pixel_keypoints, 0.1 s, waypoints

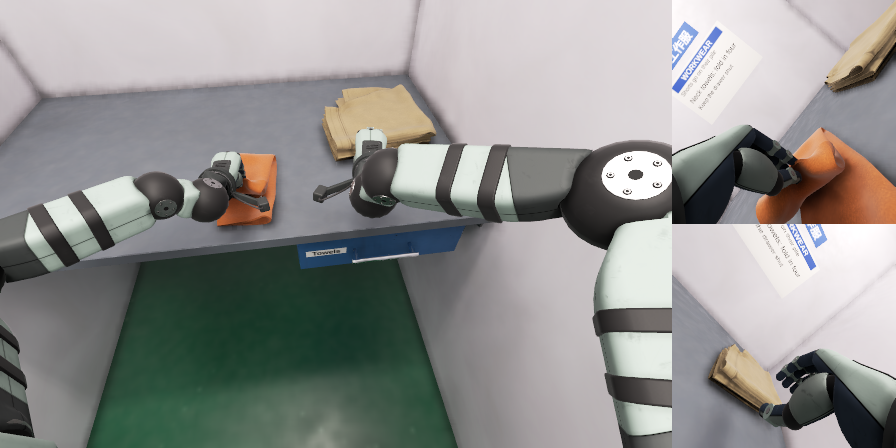R 55 -136 654, 5 3 100, 5 -100 3, 33, tips 13 16 105, 17 62 105, 3 62 105, -10 63 103. L -209 -99 716, -4 19 98, 6 98 -19, 2, tips 11 -29 105, 18 -44 106, 3 -44 108, -11 -40 103. Base. Head 6 49. Camera 1374, 0 -66 -75

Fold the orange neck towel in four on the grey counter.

R529371502526419501527375502t500500500i500500500m500500501r500500500 L390432500405447506405435499t508457473i497526485m502518489r501503499 B499500500 E498501
